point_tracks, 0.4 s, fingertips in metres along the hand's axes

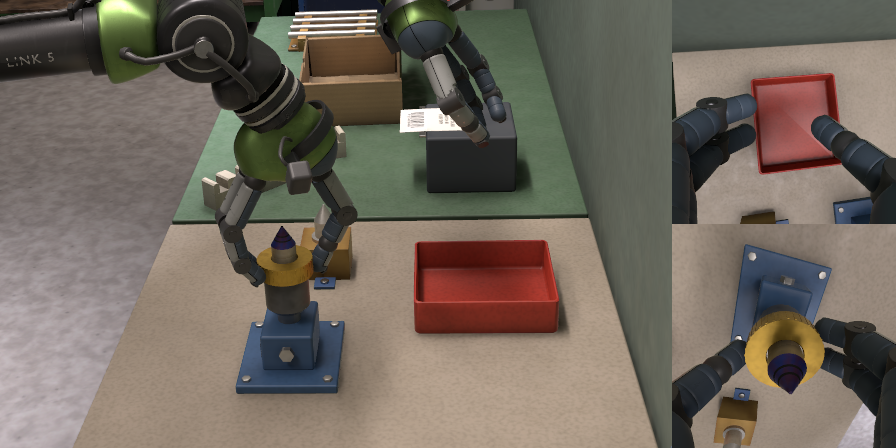R -46 34 1026, -2 90 43, -96 10 -26, 43, tips 0 -31 145, 12 29 146, -12 29 146. L 143 -101 1103, 52 82 23, -25 40 -88, 37, tips 0 28 145, 12 -27 146, -12 -27 146. Camera 598, -5 -89 -45
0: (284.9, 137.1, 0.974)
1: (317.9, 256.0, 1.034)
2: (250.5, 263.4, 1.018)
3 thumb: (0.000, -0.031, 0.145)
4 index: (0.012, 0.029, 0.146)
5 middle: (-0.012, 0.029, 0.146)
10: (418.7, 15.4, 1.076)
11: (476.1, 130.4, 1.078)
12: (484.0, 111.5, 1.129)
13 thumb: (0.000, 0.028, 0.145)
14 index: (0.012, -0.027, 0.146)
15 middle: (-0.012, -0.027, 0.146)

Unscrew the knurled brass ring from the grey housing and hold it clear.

0: (283.7, 135.9, 0.975)
1: (308.0, 255.4, 1.034)
2: (258.1, 261.8, 1.020)
3 thumb: (0.000, 0.003, 0.131)
4 index: (0.012, 0.003, 0.137)
5 middle: (-0.012, 0.002, 0.137)
10: (418.1, 15.1, 1.076)
11: (475.5, 130.0, 1.078)
12: (483.5, 111.1, 1.129)
13 thumb: (0.000, 0.029, 0.145)
